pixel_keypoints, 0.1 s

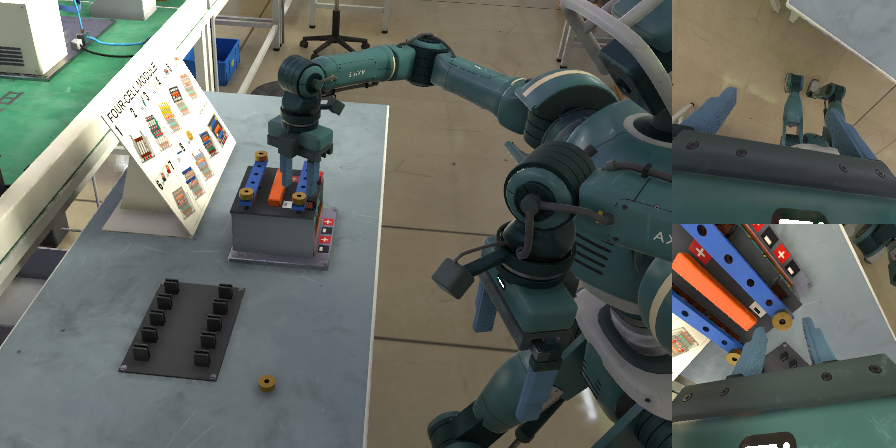R -68 -74 1242, -5 82 57, 84 34 -43, 44. L 171 139 682, -4 82 57, -17 -56 81, 110. Base. Camera 824, 4 -82 -57

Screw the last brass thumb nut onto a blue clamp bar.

R461351465443435464478449469 L690565500 B500500500
